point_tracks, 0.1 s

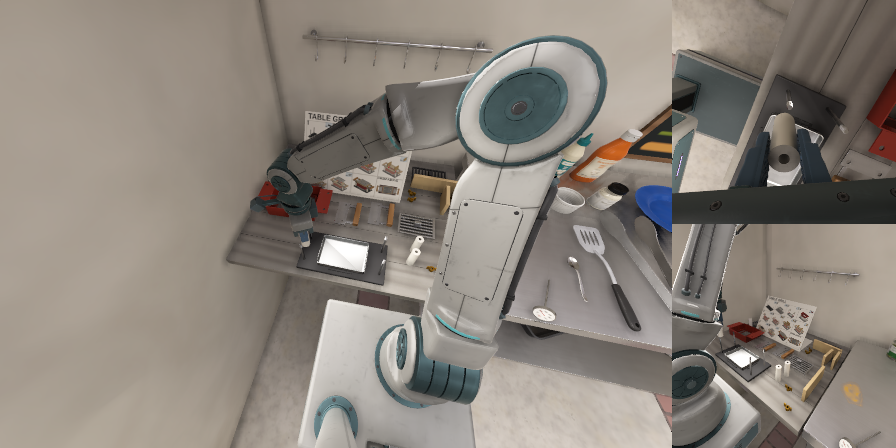R -92 25 626, 0 58 82, -29 -78 55, 25. Base. Camera 716, 0 -57 -82
0: (296.1, 204.4, 0.528)
1: (303.8, 238.7, 0.614)
2: (300.5, 225.6, 0.639)
base: (0.000, 0.000, 0.000)

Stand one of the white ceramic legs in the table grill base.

0: (289.4, 203.8, 0.530)
1: (297.6, 236.5, 0.619)
2: (295.0, 226.4, 0.638)
